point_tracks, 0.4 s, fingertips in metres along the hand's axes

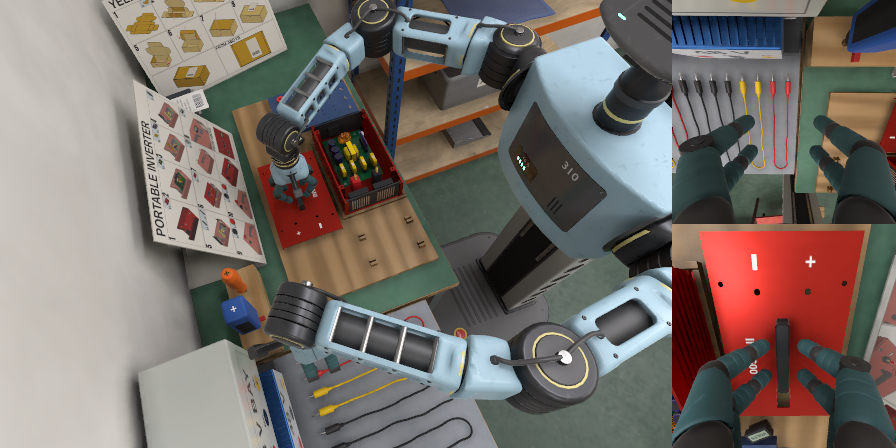R -101 -84 986, 6 43 90, -94 33 -9, 28, tips 19 -22 131, 19 22 131, -19 22 131, -19 -22 131. L -36 211 695, 6 44 90, -35 -83 43, 60, tips 19 38 131, 19 -38 131, -19 -38 131, -19 37 131. Base. Camera 896, -6 -43 -90
0: (286.3, 161.7, 0.878)
1: (303.7, 186.1, 0.988)
2: (285.5, 192.2, 0.984)
3 thumb: (0.019, -0.022, 0.131)
4 index: (0.019, 0.022, 0.131)
5 middle: (-0.019, 0.022, 0.131)
6 ring: (-0.019, -0.022, 0.131)
10: (305.5, 329.6, 0.588)
11: (307.1, 321.5, 0.713)
12: (322.1, 365.5, 0.678)
13 thumb: (0.019, 0.038, 0.131)
14 index: (0.019, -0.038, 0.131)
15 middle: (-0.019, -0.038, 0.131)
16 ring: (-0.019, 0.037, 0.131)
base: (0.000, 0.000, 0.000)

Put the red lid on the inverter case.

0: (287.0, 162.7, 0.881)
1: (300.4, 188.2, 0.991)
2: (289.6, 191.8, 0.988)
3 thumb: (0.019, -0.015, 0.130)
4 index: (0.019, 0.013, 0.129)
5 middle: (-0.019, 0.015, 0.130)
6 ring: (-0.019, -0.014, 0.130)
10: (305.8, 329.8, 0.587)
11: (307.3, 321.5, 0.712)
12: (322.3, 365.4, 0.678)
